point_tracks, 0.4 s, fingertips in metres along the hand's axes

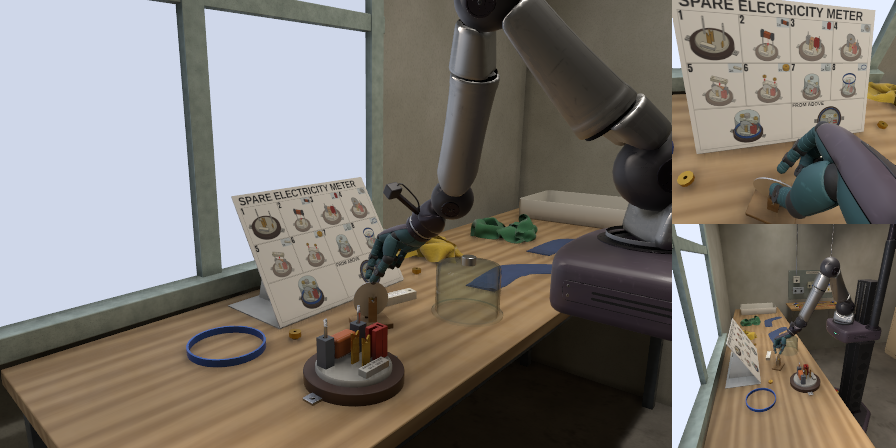R 74 106 1044, -47 88 7, -26 -21 94, 5, tips 15 33 124, 15 61 126, 6 43 75, -10 40 66, -22 39 60. Base. Camera 439, -2 -98 -21
0: (398.9, 223.0, 1.036)
1: (373.1, 276.1, 1.032)
2: (369.2, 272.5, 1.055)
3 thumb: (0.015, 0.033, 0.124)
4 index: (0.015, 0.061, 0.126)
5 middle: (0.006, 0.043, 0.075)
6 ring: (-0.010, 0.040, 0.066)
7 little: (-0.022, 0.039, 0.060)
base: (0.000, 0.000, 0.000)

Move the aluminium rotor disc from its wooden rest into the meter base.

0: (398.7, 233.6, 1.040)
1: (372.5, 286.1, 1.039)
2: (369.4, 283.0, 1.058)
3 thumb: (0.015, 0.040, 0.124)
4 index: (0.017, 0.053, 0.126)
5 middle: (0.007, 0.043, 0.075)
6 ring: (-0.010, 0.040, 0.067)
7 little: (-0.021, 0.039, 0.060)
